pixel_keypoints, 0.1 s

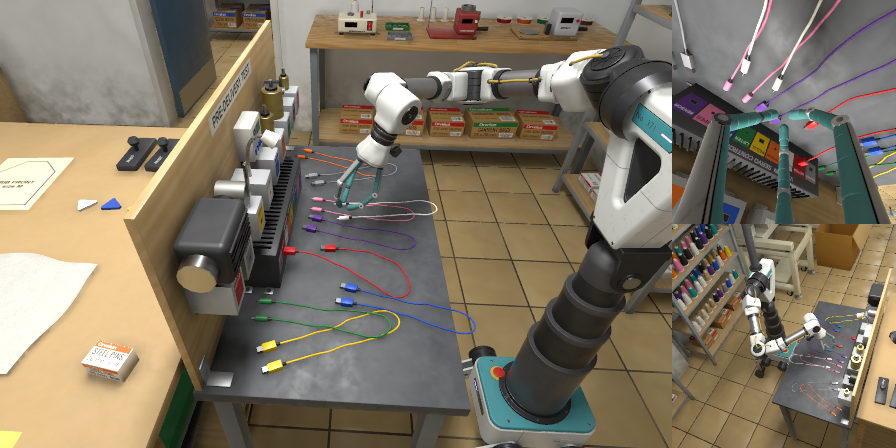R 24 -54 1083, -41 72 56, 9 64 -76, 17, tips 0 -16 200, 12 7 199, -13 7 199. Base. Camera 740, 1 -77 -64

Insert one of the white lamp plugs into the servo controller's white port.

R532410533511456533515472525t500495500i506504500m495504500 B500500500
